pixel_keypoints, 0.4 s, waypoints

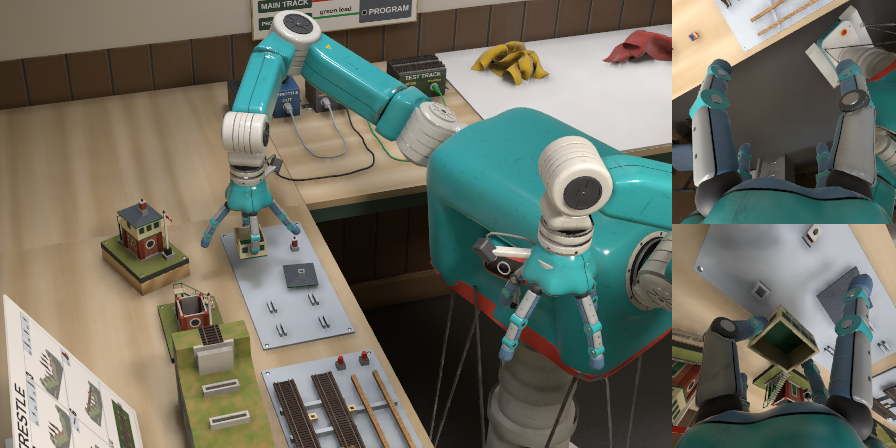R -152 24 1831, -1 83 56, 25 55 -80, 52, tips 0 -32 123, 83 0 119, 0 33 123, -81 0 119. L 257 125 1231, -1 83 56, -60 -45 66, 126, tips 0 73 123, 73 0 123, 0 -73 123, -73 0 123. Base. Camera 1919, 1 -83 -56

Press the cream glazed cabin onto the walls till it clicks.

R377465448377538447383567452t500524490i503500498m500465483r504500502 L724532500
